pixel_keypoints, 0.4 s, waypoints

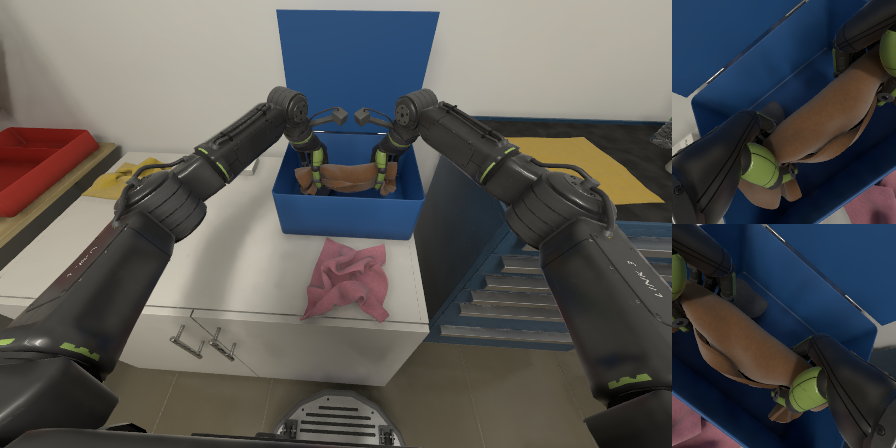R 107 -112 680, -12 85 51, -10 -52 85, 17, tips 15 30 124, 21 62 125, 4 62 125, -13 57 122, -27 59 109. L -41 -117 685, 10 86 49, -21 50 -84, 26, tips 15 -28 125, 21 -69 126, 4 -69 125, -13 -64 122, -27 -65 109. Base. Head 3 49. Camera 582, 0 -66 -75

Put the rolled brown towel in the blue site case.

R544402582537468567535462557t500501500i500499500m500500500r500500500l500501500 L480399582483465567486459557t500498500i500501500m500500500r500500500l500500500 B500500500 E500500
